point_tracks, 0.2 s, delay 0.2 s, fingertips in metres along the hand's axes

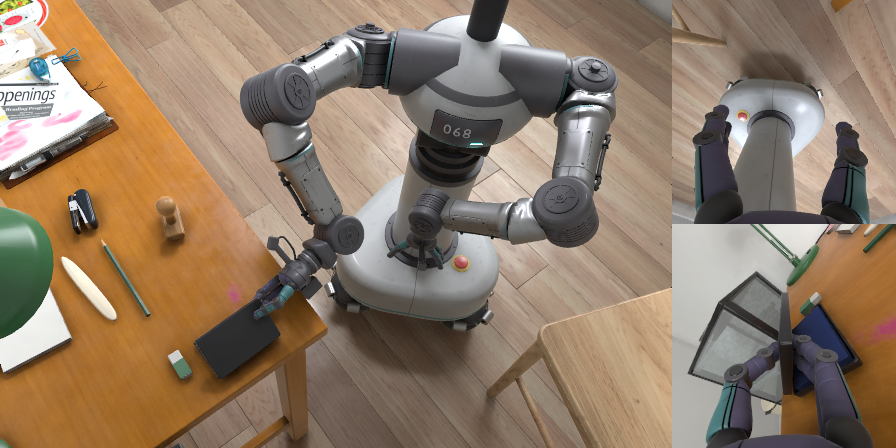R -113 128 870, -68 66 -31, -47 -8 88, 0, tips 0 -6 96, 8 4 97, -8 4 96. L 157 67 1174, -3 52 86, -98 -16 6, 83, tips 0 50 96, 8 -49 97, -8 -49 97. Camera 1577, 3 -52 -86
0: (314.4, 254.9, 0.907)
1: (259.6, 312.2, 0.862)
2: (254.6, 309.4, 0.879)
3 thumb: (0.000, -0.006, 0.096)
4 index: (0.008, 0.004, 0.097)
5 middle: (-0.008, 0.004, 0.096)
10: (424.7, 226.0, 1.071)
11: (388.9, 252.9, 1.177)
12: (441.2, 261.8, 1.171)
13 thumb: (0.000, 0.050, 0.096)
14 index: (0.008, -0.049, 0.097)
15 middle: (-0.008, -0.049, 0.097)

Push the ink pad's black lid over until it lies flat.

0: (314.4, 255.1, 0.908)
1: (261.4, 313.6, 0.855)
2: (252.9, 308.6, 0.886)
3 thumb: (0.000, -0.015, 0.096)
4 index: (0.008, 0.014, 0.097)
5 middle: (-0.008, 0.013, 0.097)
10: (424.7, 226.1, 1.071)
11: (388.9, 253.0, 1.177)
12: (441.1, 261.9, 1.171)
